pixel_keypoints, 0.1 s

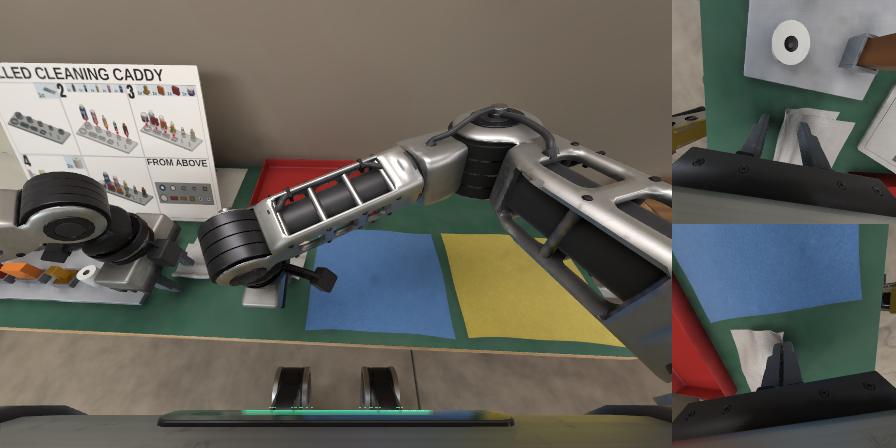R -94 95 421, 1 35 94, -5 94 -35, 2. L -290 93 426, 0 53 85, 5 -85 53, 40. Base. Head 0 52. Camera 412, 0 -62 -79

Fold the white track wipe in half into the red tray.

R430558503449570500449583504 L297519502351545501335597482 B500500500
